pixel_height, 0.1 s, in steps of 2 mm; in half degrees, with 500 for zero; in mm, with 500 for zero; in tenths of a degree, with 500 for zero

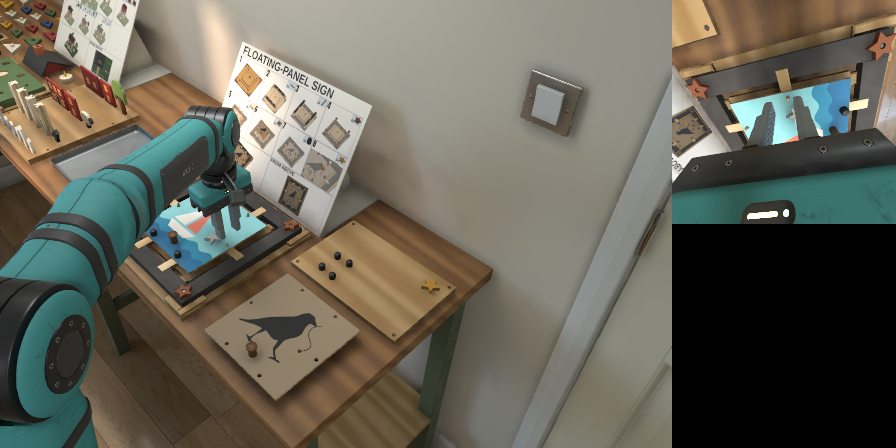R -211 755 835, 1 100 -1, -71 0 -70, 26. Base. Camera 1642, 0 67 75, 100 0 0

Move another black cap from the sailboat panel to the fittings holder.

R190221443500500501500 B500500500
